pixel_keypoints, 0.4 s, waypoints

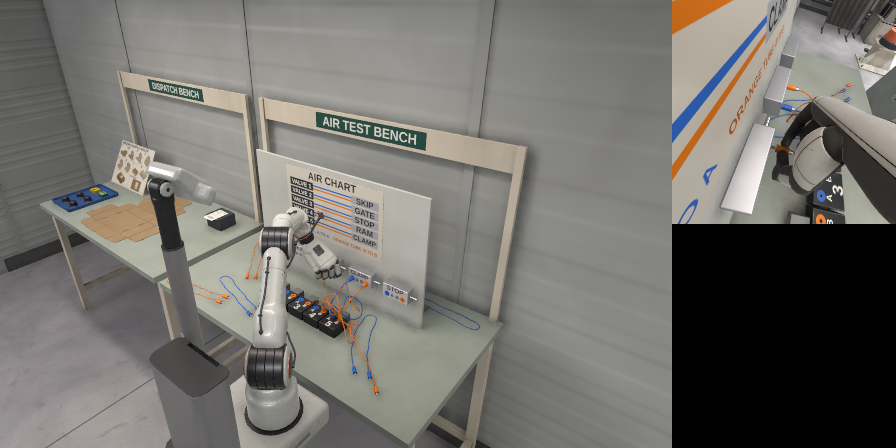R -25 209 1939, 13 66 74, 66 50 -56, 0, tips 25 50 155, 26 78 156, 9 64 88, -14 62 79, -32 60 72. Base. Camera 2063, -2 -89 -46

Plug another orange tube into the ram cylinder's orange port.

R490546503493570503496574503t502514494i502488494m500500500r500500500l501500500 B500500500
